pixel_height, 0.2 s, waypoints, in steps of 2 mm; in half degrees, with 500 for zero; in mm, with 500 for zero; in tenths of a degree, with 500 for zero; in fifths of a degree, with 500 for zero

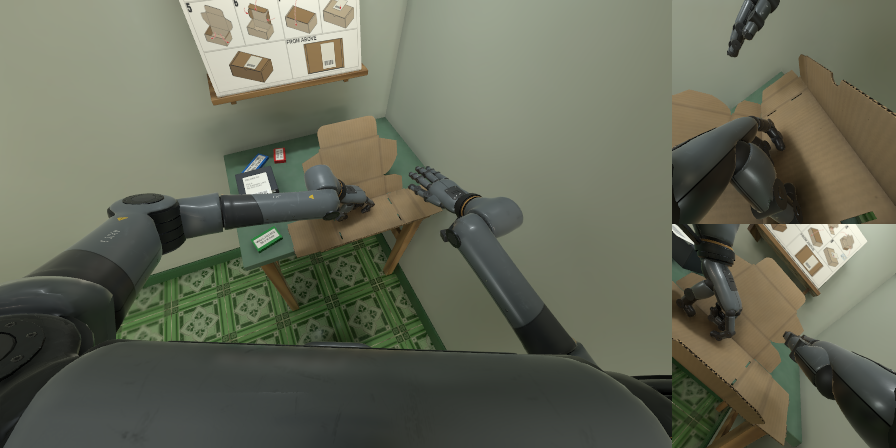R 269 550 411, 1 94 33, -37 -30 88, 28, tips 58 103 74, 33 142 97, 6 153 102, -22 142 101. L 59 643 438, -1 100 -1, -87 -1 -50, 29, tips 17 -15 108, 27 -77 109, 6 -44 75, -13 -40 67. Base. Head 2 58. Camera 1445, 0 85 53, 100 0 0

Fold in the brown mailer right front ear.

R428203446500500500508t519481511i499491510m500494506r501495504 L353215396499500502507t500501500i501487504m500500500r500500499 B500500500 E499500
